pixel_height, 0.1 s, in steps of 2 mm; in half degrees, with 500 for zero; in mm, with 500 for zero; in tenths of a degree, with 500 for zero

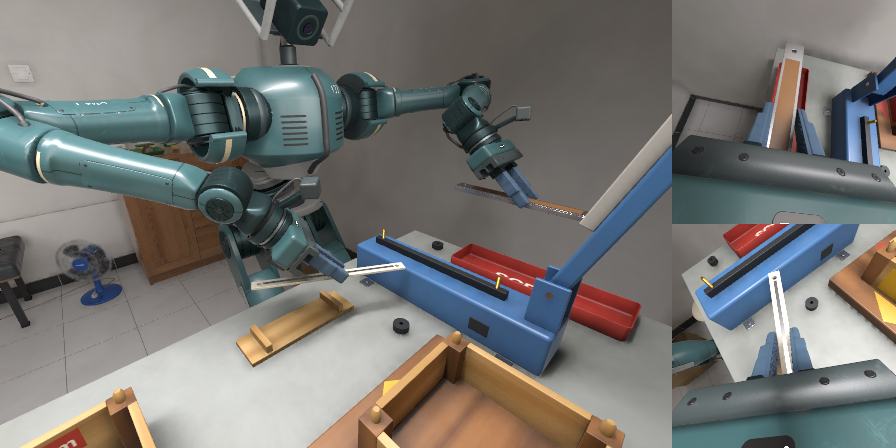R -2 272 429, 70 69 18, 24 1 -97, 17. L 359 198 557, 48 67 -56, -76 1 -65, 29. Base. Camera 1149, -1 40 91, 100 2 0

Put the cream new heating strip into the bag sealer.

R351263442500518500483 L525197475500500500471
